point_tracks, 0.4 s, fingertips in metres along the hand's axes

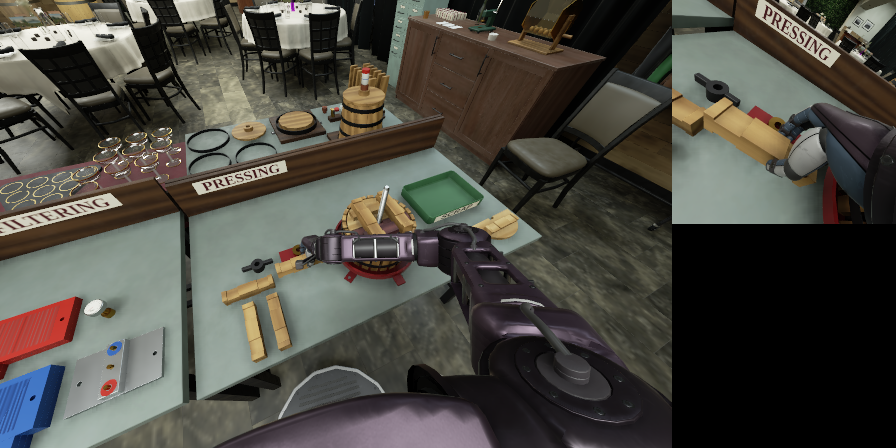R -89 106 699, -20 67 72, -39 -73 57, 26, tips 13 17 105, 20 56 105, 6 56 106, -9 35 47, -18 35 43. Base. Head -14 52. Camera 1447, 0 -62 -78
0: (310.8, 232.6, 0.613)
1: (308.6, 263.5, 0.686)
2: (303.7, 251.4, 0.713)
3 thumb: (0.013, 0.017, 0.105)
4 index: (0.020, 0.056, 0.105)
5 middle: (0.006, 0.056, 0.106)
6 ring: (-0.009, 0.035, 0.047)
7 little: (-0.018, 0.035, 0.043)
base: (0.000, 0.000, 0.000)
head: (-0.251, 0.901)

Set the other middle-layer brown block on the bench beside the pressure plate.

0: (312.4, 240.3, 0.647)
1: (309.3, 267.3, 0.723)
2: (306.1, 259.3, 0.741)
3 thumb: (0.015, 0.042, 0.097)
4 index: (0.019, 0.044, 0.102)
5 middle: (0.005, 0.043, 0.100)
7 little: (-0.018, 0.034, 0.043)
